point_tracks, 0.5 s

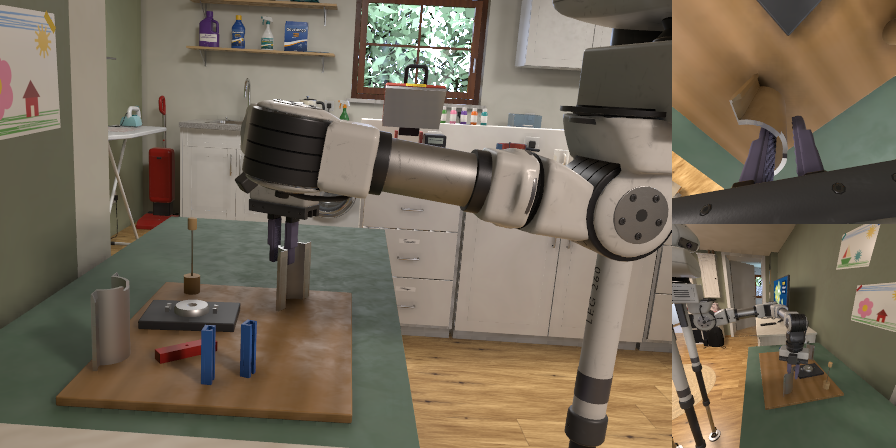R -91 53 1063, -5 98 21, -88 -15 46, 18. Base. Camera 372, 5 -98 -21
0: (283.7, 184.4, 1.037)
1: (290.6, 256.4, 1.054)
2: (271.7, 252.5, 1.071)
base: (0.000, 0.000, 0.000)

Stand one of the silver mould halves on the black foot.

0: (281.9, 178.5, 1.032)
1: (284.4, 250.0, 1.053)
2: (274.3, 248.0, 1.063)
